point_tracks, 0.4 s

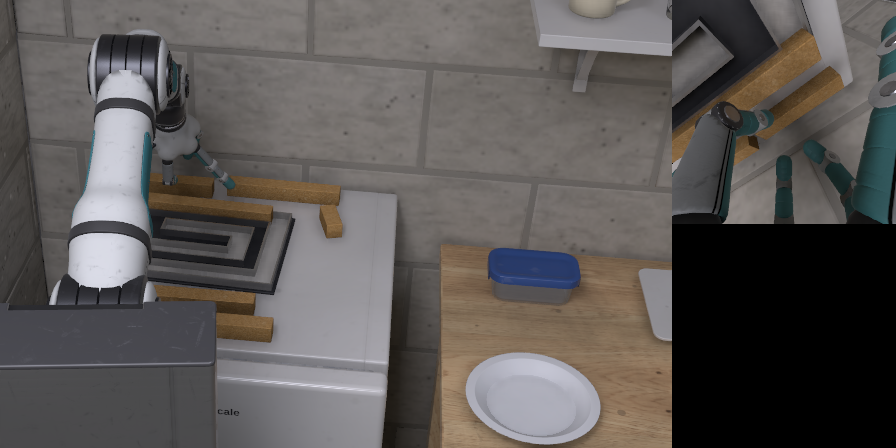R -298 -112 2082, -5 47 88, 10 -87 48, 43, tips 0 -30 147, 112 -36 129, 17 24 146, -17 24 146, -107 -35 134. Base. Camera 2016, 5 -83 -55
0: (169.6, 127.5, 1.976)
1: (171.8, 177.4, 2.067)
2: (177.6, 148.5, 2.097)
3: (0.000, -0.030, 0.147)
4: (0.112, -0.036, 0.129)
5: (0.017, 0.024, 0.146)
6: (-0.017, 0.024, 0.146)
7: (-0.107, -0.035, 0.134)
base: (0.000, 0.000, 0.000)

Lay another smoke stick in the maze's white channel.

0: (169.9, 128.0, 1.981)
1: (172.0, 177.9, 2.072)
2: (177.9, 149.0, 2.102)
7: (-0.110, -0.036, 0.132)
base: (0.040, 0.000, 0.000)
